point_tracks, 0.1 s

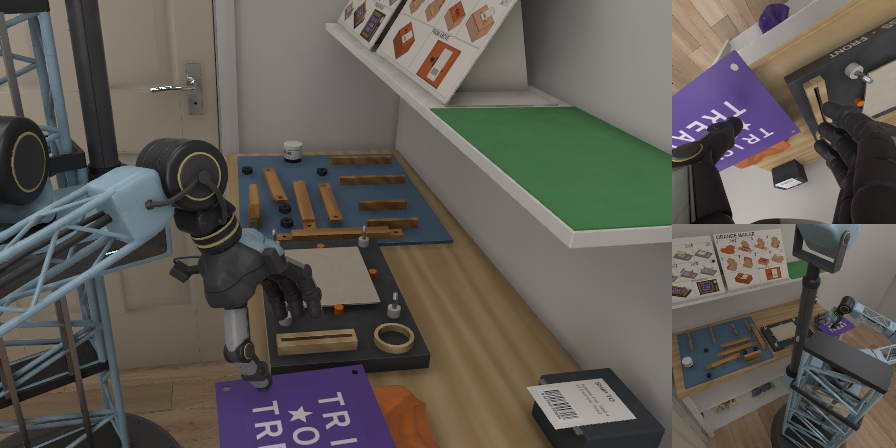R -78 158 827, 36 78 51, 30 -61 73, 103, tips 0 -69 176, 30 58 178, 0 58 178, -30 57 178. Base. Camera 621, 4 -89 -45
0: (240.7, 272.5, 0.766)
1: (261.5, 371.1, 0.782)
2: (294.5, 304.7, 0.872)
3: (0.000, -0.069, 0.176)
4: (0.030, 0.058, 0.178)
5: (0.000, 0.058, 0.178)
6: (-0.030, 0.057, 0.178)
base: (0.000, 0.000, 0.000)

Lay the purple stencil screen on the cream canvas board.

0: (219.5, 293.8, 0.727)
1: (250.6, 386.3, 0.759)
2: (290.9, 322.6, 0.817)
3: (0.000, -0.059, 0.176)
4: (0.030, 0.046, 0.178)
5: (0.000, 0.046, 0.178)
6: (-0.030, 0.045, 0.178)
